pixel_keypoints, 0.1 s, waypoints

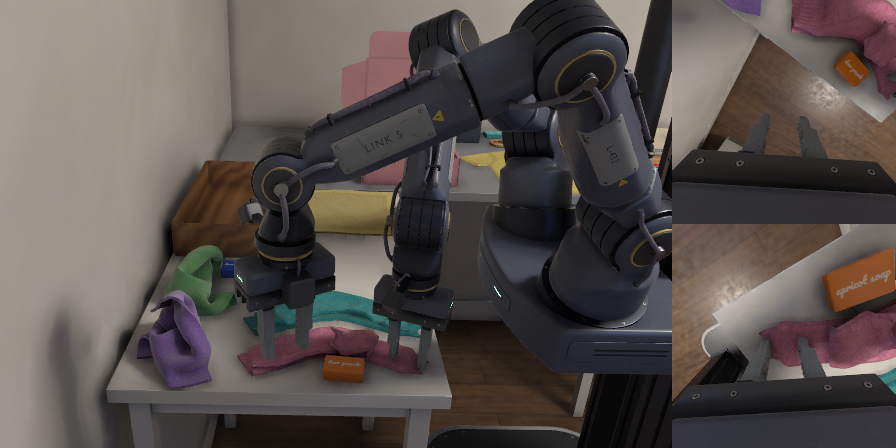R 112 202 960, -3 90 42, -92 -19 33, 35. L -63 147 768, -3 91 42, 87 -18 46, 35. Base. Camera 1371, 3 -91 -42

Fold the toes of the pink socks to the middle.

R576598503585703503555690502 L448550499469667500428686499 B500500500
